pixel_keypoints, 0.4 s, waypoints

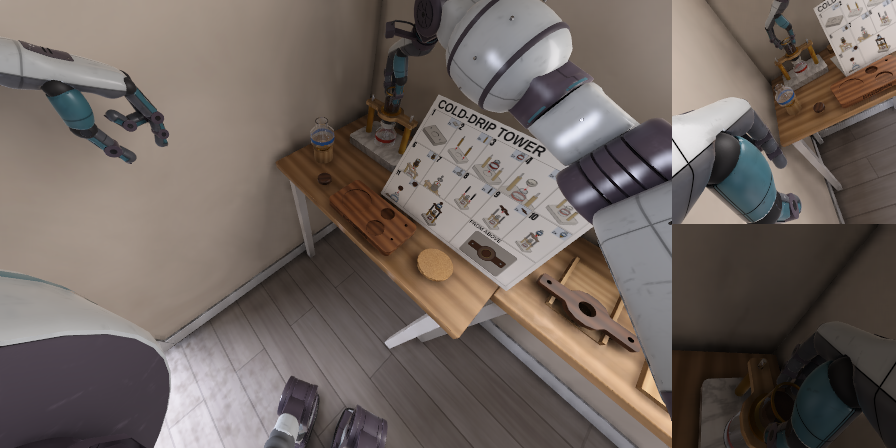R 176 -403 689, -1 56 83, -10 -82 56, 48, tips 22 22 153, 30 90 155, 6 91 155. L -355 -145 410, 0 55 84, -66 63 -41, 22, tips 21 -29 154, 22 -87 155, 9 -55 93. Base. Camera 555, 0 -55 -83

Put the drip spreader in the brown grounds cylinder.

R566233500560315491552294509t500491500i500512500m500511500 L245271500297388503317374497t501500500i501500500m500500500 B500500500
